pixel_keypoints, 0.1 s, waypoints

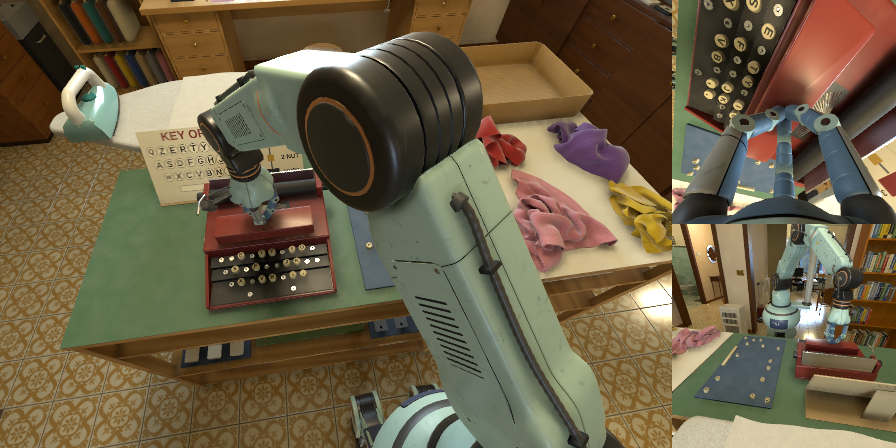R -170 -17 697, 0 56 83, -15 -82 55, 0, tips 0 -6 147, 7 5 148, -7 4 148. Base. Head -8 56. Camera 1515, 0 -56 -83

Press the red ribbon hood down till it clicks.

R415444522427499519427488519t500512493i487492491m514492491 B499500500 E500499
